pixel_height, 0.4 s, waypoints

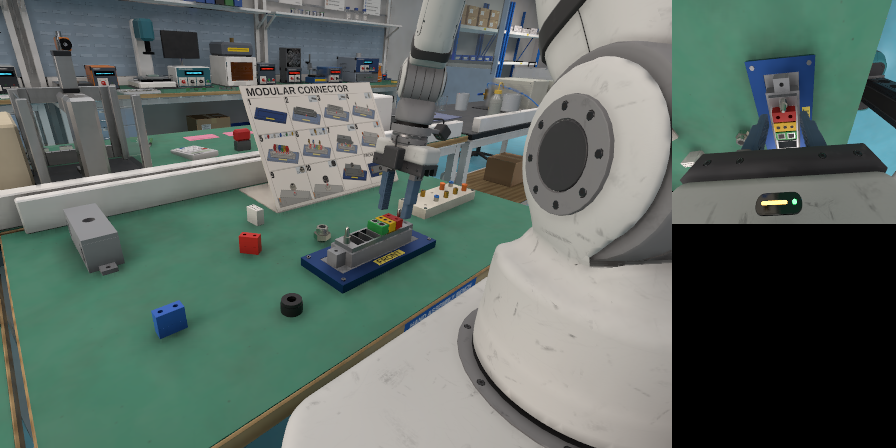R 120 262 644, -11 99 -9, 66 0 -75, 44. Base. Camera 346, 2 42 91, 100 -4 0

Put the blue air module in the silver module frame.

R374195119504475501503 B500500500
